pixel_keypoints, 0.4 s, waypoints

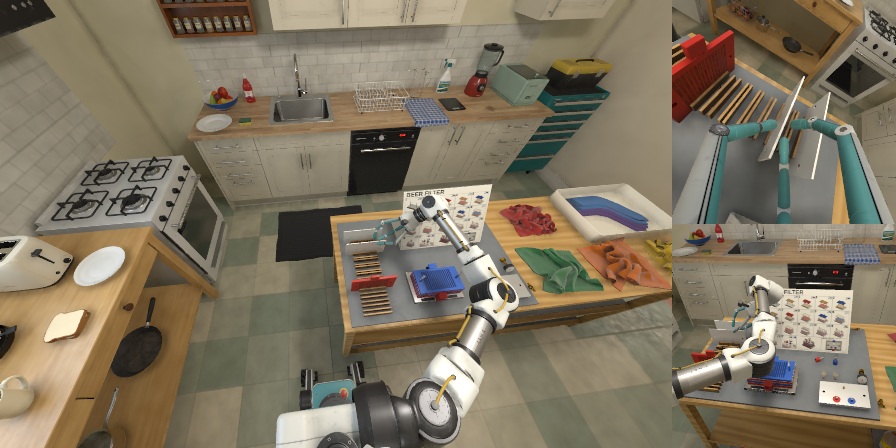R 194 71 1036, -70 50 52, -11 -79 60, 24, tips 0 -19 200, 16 9 199, -16 9 199. Base. Camera 996, -1 -61 -80

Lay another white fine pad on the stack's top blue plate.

R559507513539529517538521509t500509500i494497500m506497500 B500500500
